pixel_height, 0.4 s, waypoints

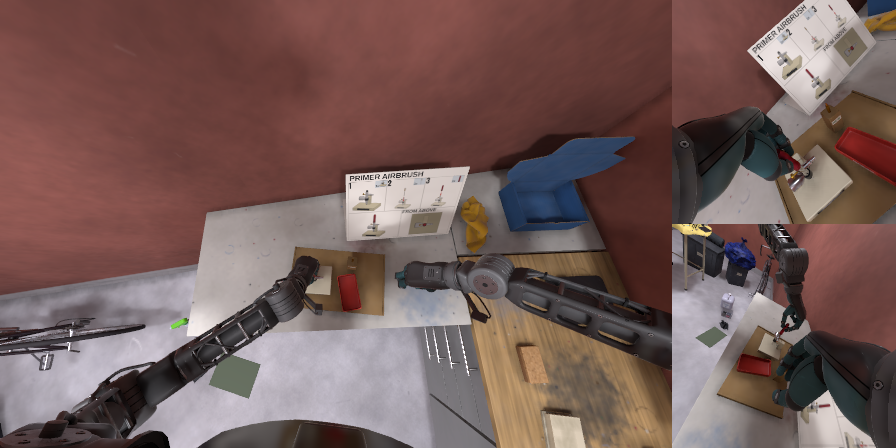R 208 699 92, -1 100 0, -98 -1 22, 21, tips 15 29 124, 23 65 125, 6 65 125, -10 40 66. L -79 808 138, 1 100 -1, -25 -1 -97, 5, tips 15 -37 124, 24 -56 125, 6 -57 125, -10 -43 56. Base. Head 6 69. Camera 970, 0 93 36, 100 0 0

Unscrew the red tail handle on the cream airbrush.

R410283272500502500499t500500500i500500500m500499499r500500500 L311272164499394502495t503478491i497507497m499506497r500500500 B500500500 E501500
